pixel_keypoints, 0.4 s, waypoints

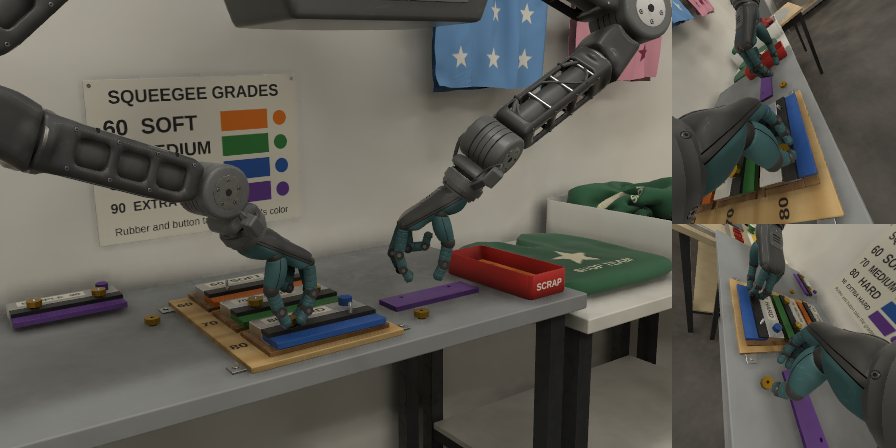R 137 76 1116, 4 98 21, -99 0 15, 31, tips 15 24 124, 24 70 126, 7 70 126, -10 40 65. L -64 132 1009, 4 98 20, -74 16 -65, 11, tips 20 -35 123, 24 -57 124, 6 -63 125, -11 -43 56. Base. Camera 1236, -3 -98 -21

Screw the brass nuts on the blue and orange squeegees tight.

R583457503602569503567569503t500500500i501500500m500500500r500500500 L448513504447637507458632501t489487495i500501500m500511495r500500500 B500500500
